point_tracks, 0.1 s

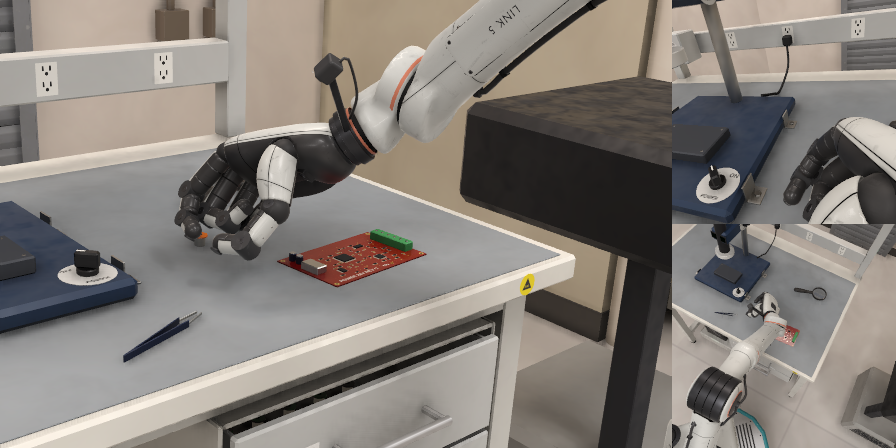R -147 27 1056, -53 83 -19, -67 -27 69, 17, tips 24 39 155, 24 94 156, 9 62 105, -14 57 94, -30 56 85. Camera 428, 5 -94 -33
0: (261.1, 158.5, 1.079)
1: (211.2, 252.2, 1.043)
2: (191.8, 242.4, 1.069)
3: (0.024, 0.039, 0.155)
4: (0.024, 0.094, 0.156)
5: (0.009, 0.062, 0.105)
6: (-0.014, 0.057, 0.094)
7: (-0.030, 0.056, 0.085)

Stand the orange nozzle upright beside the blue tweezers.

0: (275.1, 147.9, 1.120)
1: (220.7, 235.1, 1.089)
2: (205.2, 225.4, 1.118)
3: (0.024, 0.040, 0.155)
6: (-0.014, 0.058, 0.093)
7: (-0.030, 0.056, 0.084)
